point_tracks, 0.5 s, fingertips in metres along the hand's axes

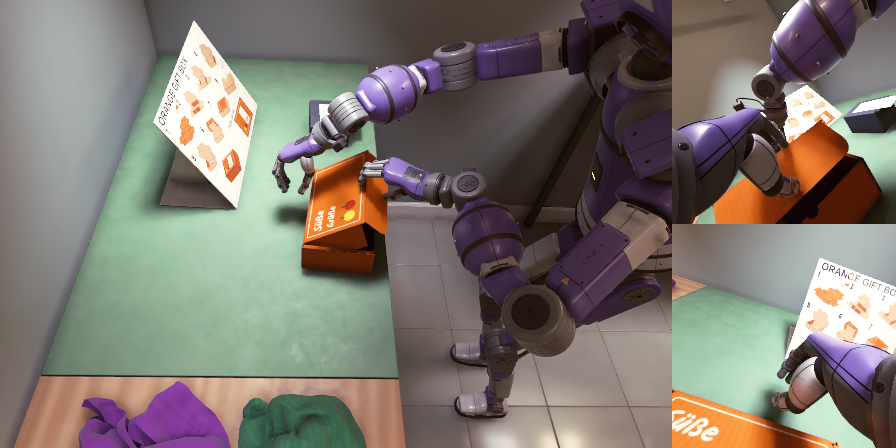R -100 -85 1187, -10 81 57, -98 -17 7, 23, tips 15 28 124, 21 66 126, 4 66 126, -12 66 121. L 94 -86 1135, -52 26 81, 71 66 24, 49, tips 15 -15 124, 21 -79 126, 4 -80 126, -13 -80 122. Base. Camera 1773, 6 -64 -77
0: (295.3, 139.8, 1.118)
1: (301.2, 188.1, 1.185)
2: (283.4, 185.0, 1.188)
3 thumb: (0.015, 0.028, 0.124)
4 index: (0.021, 0.066, 0.126)
5 middle: (0.004, 0.066, 0.126)
6 ring: (-0.012, 0.066, 0.121)
10: (411.5, 165.4, 1.037)
11: (387.7, 195.0, 1.143)
12: (366.2, 173.9, 1.126)
13 thumb: (0.015, -0.015, 0.124)
14 index: (0.021, -0.079, 0.126)
15 middle: (0.004, -0.080, 0.126)
16 ring: (-0.013, -0.080, 0.122)
base: (0.000, 0.000, 0.000)

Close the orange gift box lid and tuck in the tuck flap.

0: (294.8, 147.6, 1.123)
1: (300.8, 195.1, 1.190)
2: (283.0, 192.1, 1.193)
10: (410.0, 166.0, 1.039)
11: (387.0, 196.1, 1.145)
12: (364.7, 174.7, 1.128)
13 thumb: (0.015, -0.014, 0.125)
14 index: (0.021, -0.081, 0.126)
15 middle: (0.005, -0.079, 0.126)
16 ring: (-0.013, -0.079, 0.122)
